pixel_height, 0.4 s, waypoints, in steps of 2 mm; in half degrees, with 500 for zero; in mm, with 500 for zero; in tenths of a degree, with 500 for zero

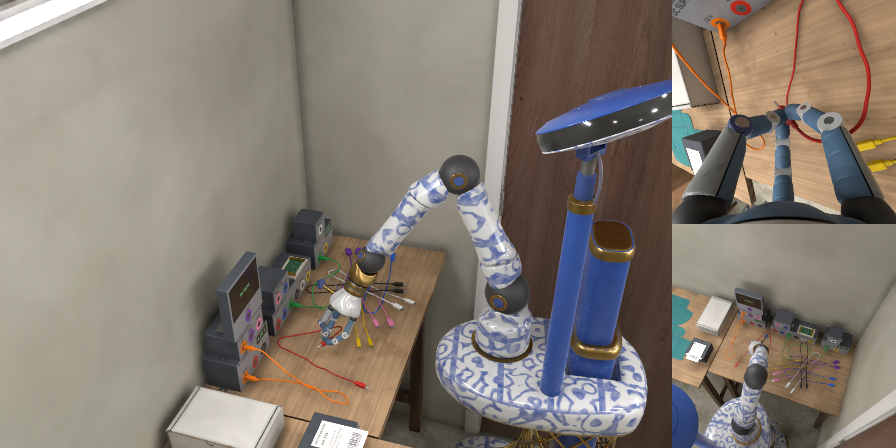R -79 1268 1417, -50 83 -25, 74 56 37, 1, tips 0 -4 145, 10 4 147, -10 4 147. Base. Camera 2189, -2 54 84, 100 4 0

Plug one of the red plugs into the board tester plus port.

R316331458500556500504t500503498i474494484m527493483 B500500500
